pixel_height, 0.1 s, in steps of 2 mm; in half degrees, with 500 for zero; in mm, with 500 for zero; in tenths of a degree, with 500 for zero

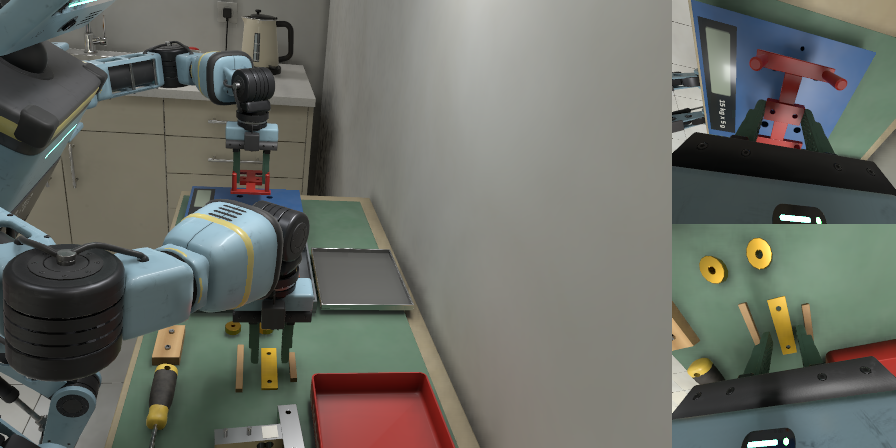R -48 553 678, 0 100 1, 99 0 12, 34. L -148 476 1189, 1 100 0, 99 -1 12, 50. Base. Camera 1393, 4 43 90, 100 -9 0

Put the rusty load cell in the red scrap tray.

R270328441500501500500 L250176458500500500490 B500500500
